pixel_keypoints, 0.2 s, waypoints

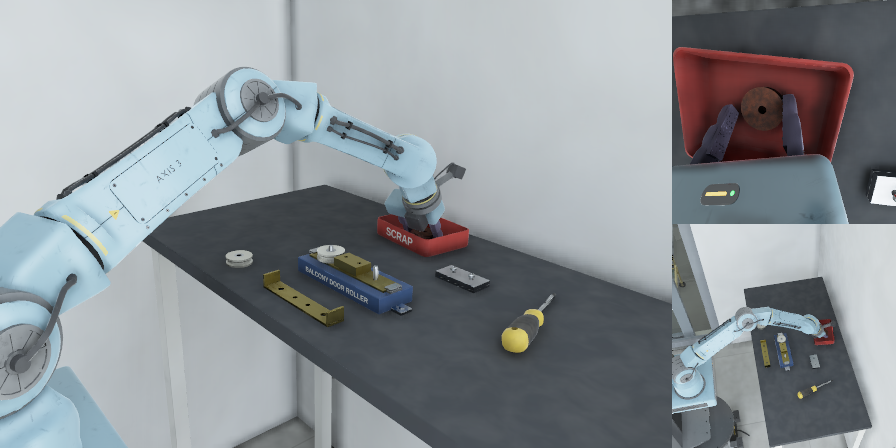R 187 18 1131, 35 64 68, 77 22 -60, 56. Base. Camera 412, 1 -94 -33

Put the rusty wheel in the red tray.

R583431491582491492617505492 B500500500
